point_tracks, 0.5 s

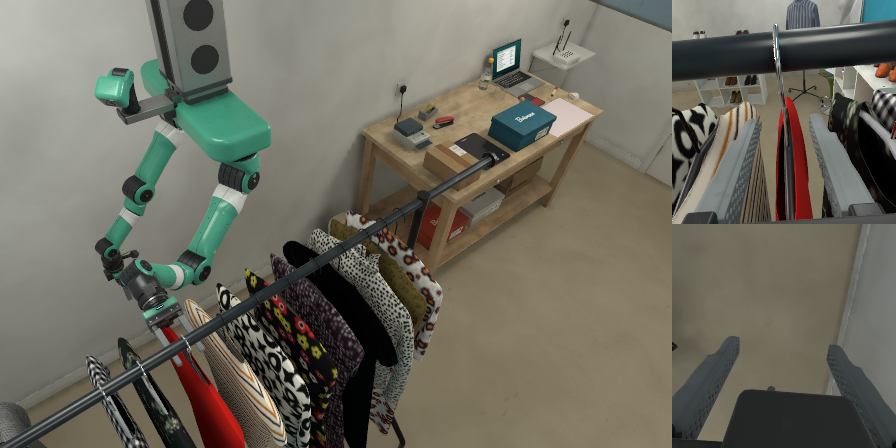R -823 255 1877, -6 69 72, -63 -59 51, 80. L -336 296 1099, 63 70 -34, -75 44 -49, 45. Base. Camera 2557, 6 -69 -72
0: (115.4, 269.2, 1.791)
1: (128.8, 297.0, 1.851)
2: (118.6, 280.1, 1.902)
10: (161.2, 312.3, 1.140)
11: (174.7, 360.8, 1.084)
12: (200.5, 344.6, 1.115)
base: (0.000, 0.000, 0.000)

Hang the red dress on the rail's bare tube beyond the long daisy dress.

0: (115.4, 269.2, 1.790)
1: (128.8, 297.0, 1.851)
2: (118.5, 280.1, 1.902)
10: (165.8, 318.6, 1.134)
11: (179.4, 367.8, 1.077)
12: (205.3, 351.3, 1.109)
